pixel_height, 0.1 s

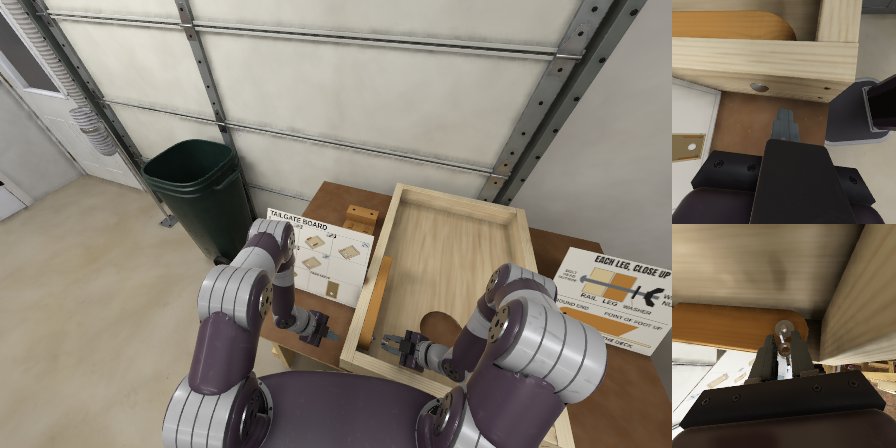R 164 832 270, -60 67 44, -34 28 -90, 22. L -9 868 301, 61 79 -1, -34 25 -91, 0. Base. Camera 926, 0 73 69, 100 0 0

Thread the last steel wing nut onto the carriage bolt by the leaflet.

R388342094500500500487 L333336059 B500500500
